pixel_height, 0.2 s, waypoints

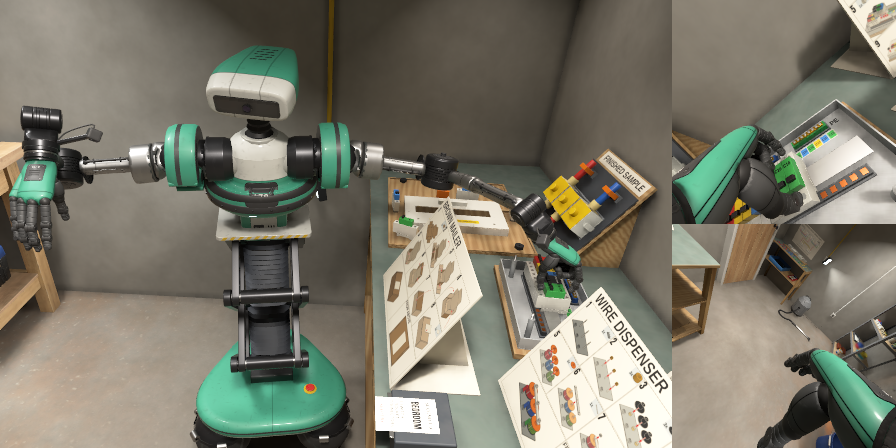R -556 516 868, 0 100 0, 12 0 -99, 96, tips 15 -12 123, 21 106 124, 4 106 125, -13 107 122, -28 104 102. L 566 721 989, 0 100 -2, -99 1 16, 37, tips 15 -11 124, 15 -82 125, 7 -43 74, -9 -39 65, -21 -40 59. Base. Camera 826, 1 49 87, 100 -3 0

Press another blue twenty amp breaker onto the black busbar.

R054228310 L555270150500498500500t500500500i500500500m500500500r499499501l500501501 B500500500
